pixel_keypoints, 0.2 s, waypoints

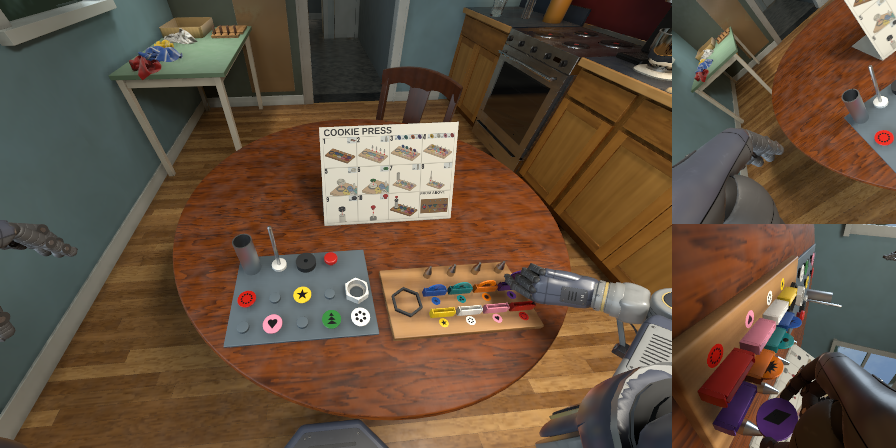R 446 127 647, -10 -24 97, -99 8 -8, 26, tips 17 18 124, 15 74 125, 6 44 65, -10 43 57, -22 42 52. L -391 80 349, 0 68 73, 8 73 -68, 96, tips 15 12 123, 21 -106 124, 4 -106 125, -13 -107 122, -28 -104 102. Base. Camera 1391, 0 -68 -73

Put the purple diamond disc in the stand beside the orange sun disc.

R726617507688577504676579507t500507499i501494499m500499500r500499500l500500500 L120496499167656500229538500 B500500500
